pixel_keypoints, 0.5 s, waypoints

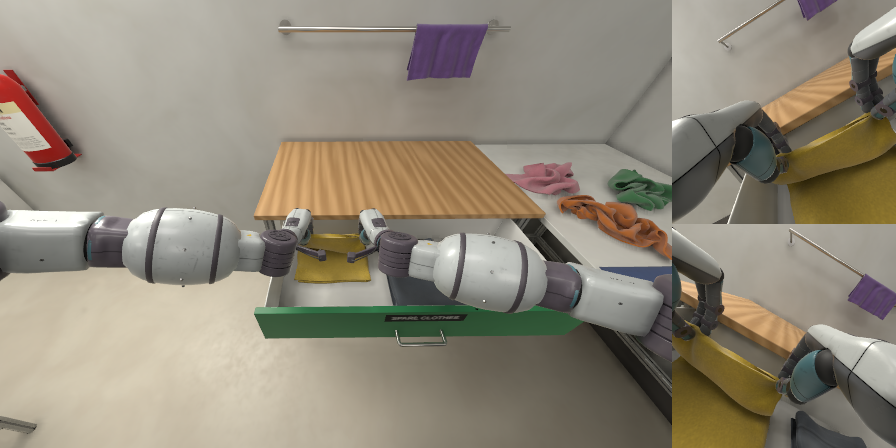R 88 36 781, -10 35 93, -4 -94 35, 0, tips 24 53 152, 25 71 155, 5 66 153. L -93 35 780, 8 36 93, -1 93 -36, 1, tips 17 -51 151, 30 -70 154, 6 -73 155. Base. Head 0 42. Camera 671, 0 -74 -67

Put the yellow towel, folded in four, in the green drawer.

R535522490526549483526541486t502527487i503476489m501492497 L460522490469547486469542483t508473488i499518493m500512495 B500500500 E500499
